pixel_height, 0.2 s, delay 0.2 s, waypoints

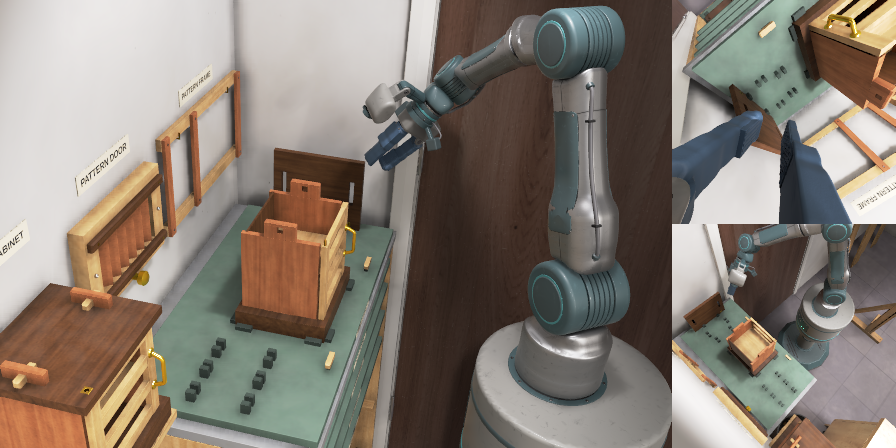R 114 720 1465, -64 77 7, -71 -55 -44, 28. Base. Camera 967, 2 52 85, 100 -5 0

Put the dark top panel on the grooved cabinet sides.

R376152246531492517500
